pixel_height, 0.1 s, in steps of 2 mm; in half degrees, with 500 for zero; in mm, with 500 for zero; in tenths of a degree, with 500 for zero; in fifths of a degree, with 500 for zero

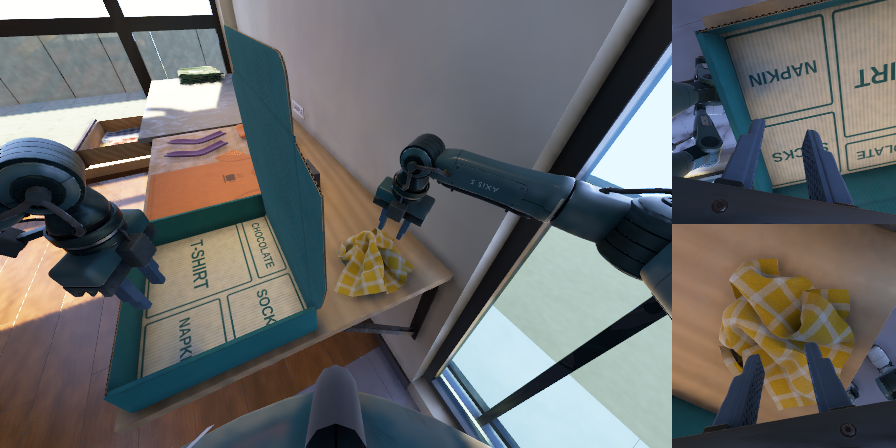R 131 410 448, -9 98 18, 83 17 -52, 37. L -293 341 233, 0 100 5, 0 -5 100, 34. Base. Head 0 41. Camera 1340, 0 66 75, 100 0 0

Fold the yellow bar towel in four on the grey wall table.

R382227465500515507500 L147288499 B500500500 E500500
